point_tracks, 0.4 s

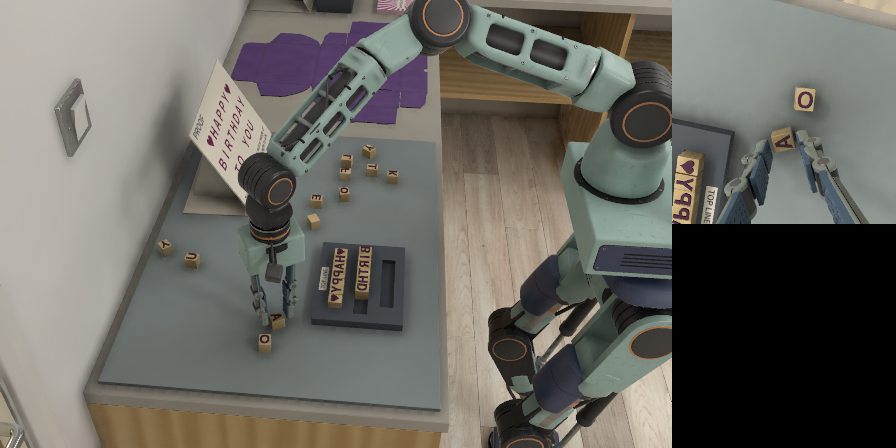R -105 147 1276, -1 76 65, -92 24 -29, 32. Base. Camera 1793, 1 -76 -65
0: (271.2, 257.7, 1.197)
1: (288.7, 303.6, 1.283)
2: (260.2, 312.0, 1.268)
base: (0.000, 0.000, 0.000)

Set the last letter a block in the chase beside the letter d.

0: (271.6, 258.8, 1.199)
1: (289.0, 304.6, 1.285)
2: (260.5, 312.9, 1.269)
